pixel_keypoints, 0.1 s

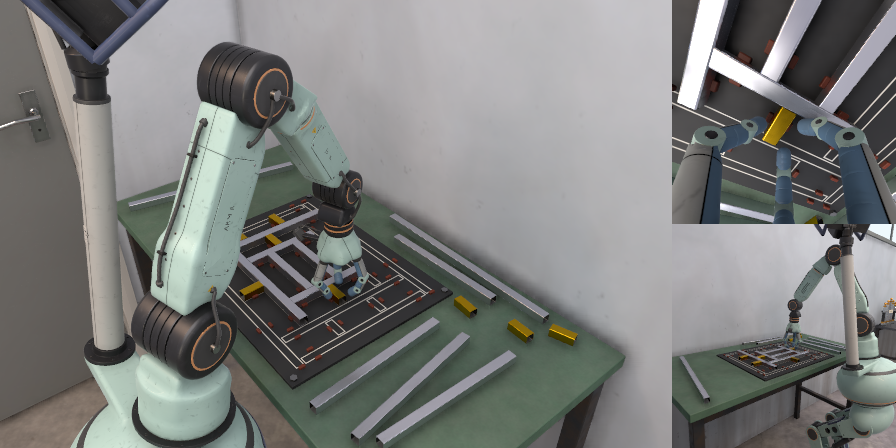R 9 134 1259, 2 82 57, 80 -36 48, 39, tips 0 -31 147, 23 13 146, -22 13 147. Base. Camera 844, -3 -83 -56

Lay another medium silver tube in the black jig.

R509513496498589495522571498t500501500i504502500m496502500 B500500500
